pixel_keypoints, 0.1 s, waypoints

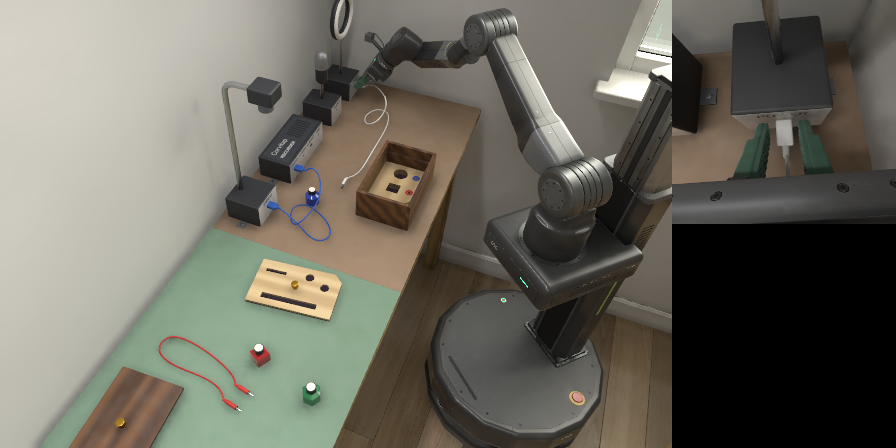R 79 -463 1889, -57 35 74, 40 -68 62, 27. Base. Camera 1133, 0 -68 -74

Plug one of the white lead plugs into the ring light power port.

R546257500519295499526282502 B499500500
